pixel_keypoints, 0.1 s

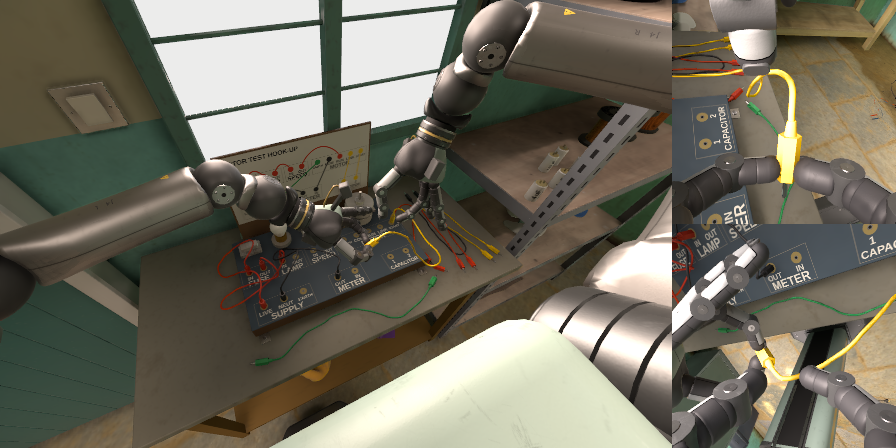R 114 -21 522, -33 81 49, 93 20 30, 21, tips 0 -21 145, 23 98 133, 0 18 147, -23 100 131. L 71 45 547, 84 39 37, 5 63 -78, 7, tips 0 15 129, 23 -95 136, 0 -10 131, -23 -96 135. Base. Head -24 49. Camera 661, 0 -65 -76

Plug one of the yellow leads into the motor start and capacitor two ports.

R587413485541490470561501476t500500500i500504496m500500500r500503497 L483497501534536506532526496t500496498i500496497m500506497r500499500 B500500500
